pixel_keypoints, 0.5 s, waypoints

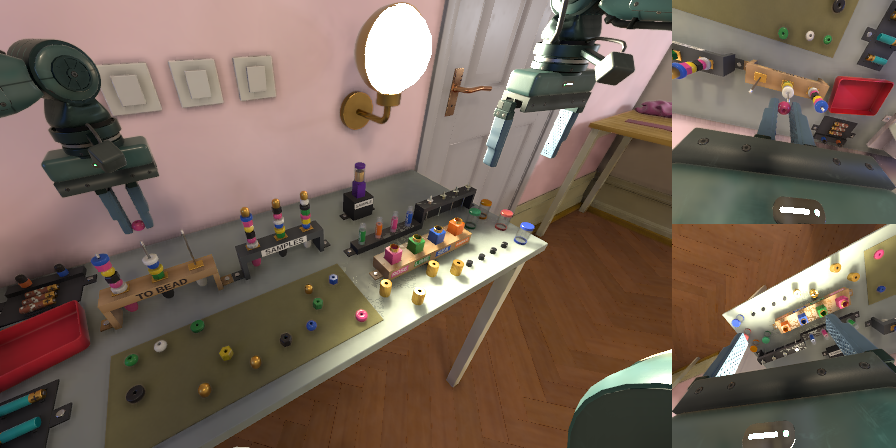R 303 -115 456, 0 81 59, -96 17 -24, 110. L -312 -3 438, 1 80 60, -85 32 -42, 17. Base. Camera 1208, 0 -81 -59

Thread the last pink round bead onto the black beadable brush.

R718270500 L256385502288498510304492494 B500500500
